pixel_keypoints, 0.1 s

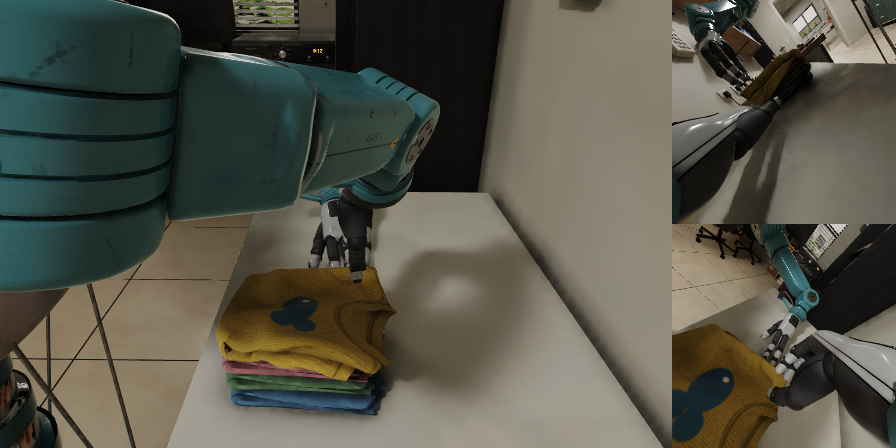R 24 45 583, -1 90 44, 1 -44 90, 22, tips 15 28 124, 21 65 125, 4 65 125. L -2 97 795, -1 99 11, -16 -10 98, 29, tips 55 -104 74, 27 -144 97, 4 -154 101. Base. Camera 1152, 0 -90 -44

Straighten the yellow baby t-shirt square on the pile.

R522415503520574499519544506t500499500i500500500m500500500 L498478500495583503500594497t501500500i500501499m500500500 B500500500
